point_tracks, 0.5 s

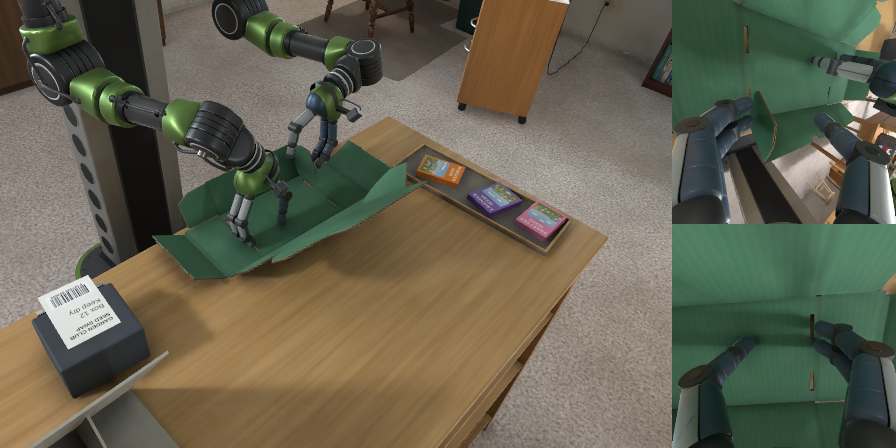R -136 6 1036, 5 83 55, -70 42 -58, 66, tips 0 -42 145, 12 41 146, -12 41 146. L -65 -142 1116, -39 91 18, -56 -8 -83, 65, tips 0 42 145, 12 -41 147, -12 -40 147. Base. Camera 746, 9 -72 -68
0: (255.8, 170.8, 0.969)
1: (280.6, 217.0, 1.061)
2: (245.9, 236.2, 1.011)
3: (0.000, -0.042, 0.145)
4: (0.012, 0.041, 0.146)
5: (-0.012, 0.041, 0.146)
10: (325.8, 99.1, 1.095)
11: (290.5, 150.4, 1.081)
12: (315.7, 157.8, 1.152)
13: (0.000, 0.042, 0.145)
14: (0.012, -0.041, 0.147)
15: (-0.012, -0.040, 0.147)
base: (0.000, 0.000, 0.000)

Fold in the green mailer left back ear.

0: (255.4, 174.1, 0.976)
1: (280.6, 219.4, 1.069)
2: (243.5, 239.8, 1.014)
3: (0.000, -0.046, 0.146)
5: (-0.012, 0.046, 0.147)
10: (368.8, 102.0, 1.128)
11: (334.7, 148.7, 1.098)
12: (360.5, 162.5, 1.159)
15: (-0.012, -0.041, 0.147)
